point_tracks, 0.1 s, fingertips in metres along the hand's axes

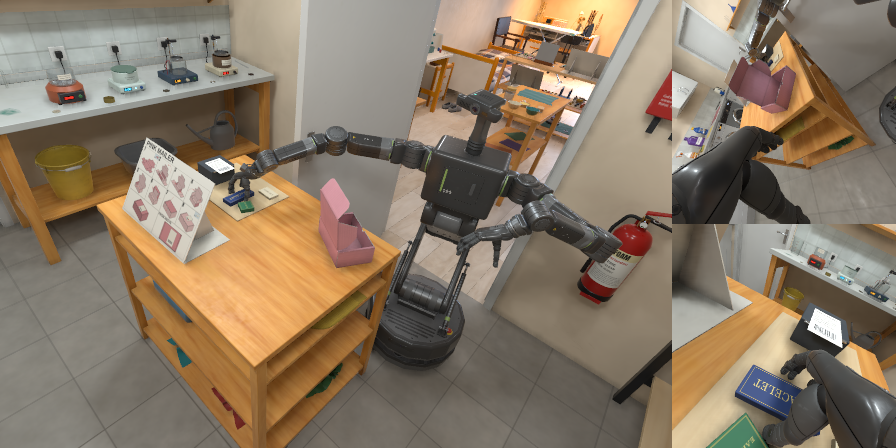R -413 -122 1625, -27 87 41, -78 -45 44, 74, tips 15 2 125, 24 91 126, 7 91 125, -10 40 66, -21 39 60. L 461 107 1246, -24 89 40, 89 36 -28, 96, tips 15 12 123, 21 -105 124, 4 -106 125, -12 -107 122, -28 -103 103. Base. Camera 1807, 11 -79 -60
0: (242.7, 167.9, 1.576)
1: (245.3, 198.8, 1.605)
2: (230.6, 189.7, 1.646)
3 thumb: (0.015, 0.002, 0.125)
4 index: (0.024, 0.091, 0.126)
5 middle: (0.007, 0.091, 0.125)
6 ring: (-0.010, 0.040, 0.066)
7 little: (-0.021, 0.039, 0.060)
10: (491.3, 223.3, 1.198)
11: (494.5, 262.9, 1.230)
12: (459.1, 249.2, 1.262)
13 thumb: (0.015, 0.012, 0.123)
14 index: (0.021, -0.105, 0.124)
15 middle: (0.004, -0.106, 0.125)
16 ring: (-0.012, -0.107, 0.122)
17 little: (-0.028, -0.103, 0.103)
base: (0.000, 0.000, 0.000)

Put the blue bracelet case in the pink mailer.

0: (242.7, 168.2, 1.578)
1: (245.4, 199.1, 1.606)
2: (230.7, 189.9, 1.648)
3 thumb: (0.015, 0.003, 0.125)
4 index: (0.024, 0.091, 0.125)
10: (491.3, 223.4, 1.199)
11: (494.4, 262.9, 1.230)
12: (459.2, 249.2, 1.262)
13 thumb: (0.015, 0.013, 0.123)
14 index: (0.021, -0.106, 0.124)
17 little: (-0.028, -0.104, 0.103)
